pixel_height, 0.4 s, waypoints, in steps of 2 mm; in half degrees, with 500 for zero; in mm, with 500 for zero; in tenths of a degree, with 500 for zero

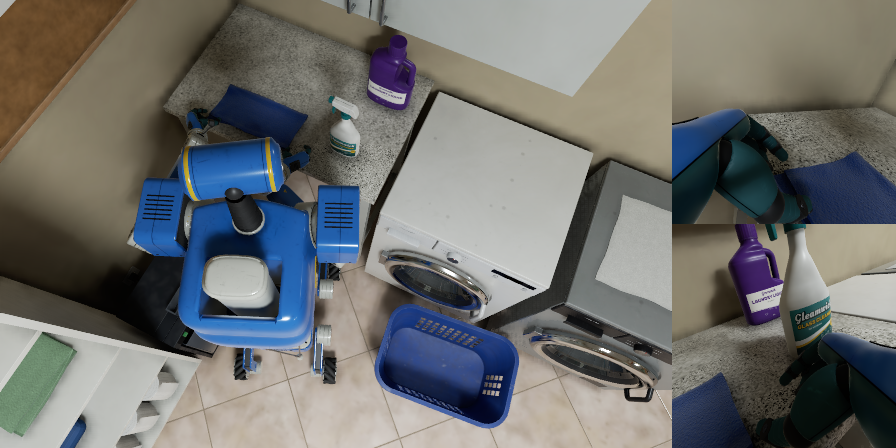R -125 1381 785, -11 60 79, 99 -1 15, 29, tips 15 16 124, 15 78 125, 6 44 74. L -434 1381 917, 44 60 67, 83 1 -55, 30, tips 15 -16 124, 15 -78 125, 6 -44 74. Base. Camera 2282, 1 94 35, 100 -1 0

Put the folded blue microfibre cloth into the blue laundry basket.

R286133451487500499499t500500500i500500500m500500500 L219105451489506507500t500500500i500500500m500500500 B500500500
